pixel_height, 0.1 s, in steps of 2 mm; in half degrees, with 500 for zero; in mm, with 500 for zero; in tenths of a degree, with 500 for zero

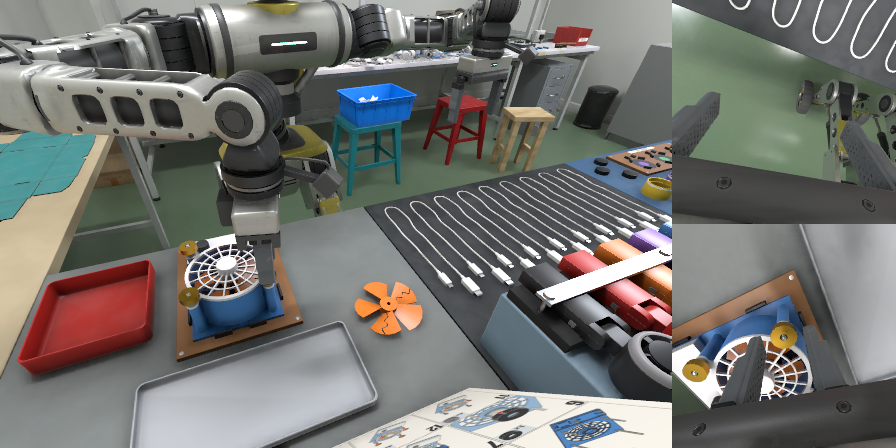R -94 312 323, -3 100 0, 15 0 -99, 35. L 318 251 763, 0 100 0, -88 0 -47, 110. Base. Camera 1223, 0 60 80, 100 0 0

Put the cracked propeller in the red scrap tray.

R295254462496453509500 L471112486 B500500500
